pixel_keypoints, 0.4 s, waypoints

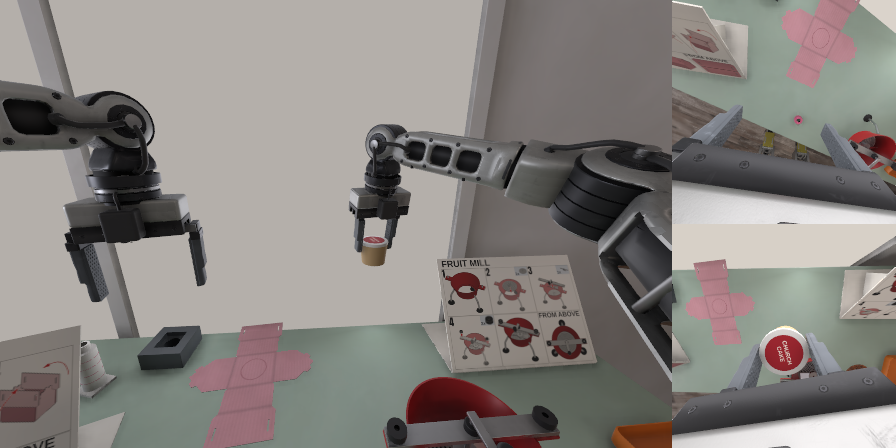R 81 43 508, -5 90 43, 96 -8 28, 59. L -259 83 331, -1 96 29, 94 -9 32, 110. Base. Camera 553, 0 -96 -27

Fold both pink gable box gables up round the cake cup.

R544448499521530501551525498 L339560670392642654315663699 B500500500
